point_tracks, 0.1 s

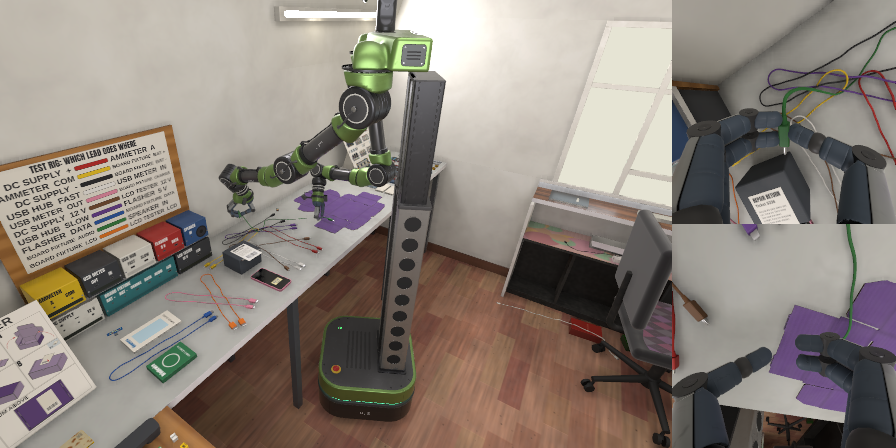R -85 -29 1823, 2 84 54, 16 -54 83, 23, tips 0 -21 130, 12 19 130, -12 19 131. L -447 -38 1666, -33 72 62, 90 3 44, 5, tips 0 12 128, 12 -10 130, -12 -10 131. Base. Camera 1757, 2 -86 -50
0: (317.1, 196.3, 1.757)
1: (317.3, 219.4, 1.805)
2: (318.9, 215.0, 1.840)
3: (0.000, -0.021, 0.130)
4: (0.012, 0.019, 0.130)
5: (-0.012, 0.019, 0.131)
10: (242.5, 194.8, 1.592)
11: (240.8, 214.8, 1.671)
12: (235.3, 214.6, 1.660)
13: (0.000, 0.012, 0.128)
14: (0.012, -0.010, 0.130)
15: (-0.012, -0.010, 0.131)
base: (0.000, 0.000, 0.000)

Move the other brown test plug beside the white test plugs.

0: (308.6, 202.3, 1.702)
1: (309.9, 226.1, 1.749)
2: (309.1, 221.4, 1.784)
4: (0.012, 0.020, 0.131)
10: (242.4, 194.8, 1.592)
11: (240.2, 214.8, 1.670)
12: (235.8, 214.6, 1.662)
13: (0.000, 0.009, 0.126)
14: (0.012, -0.007, 0.128)
15: (-0.012, -0.006, 0.128)
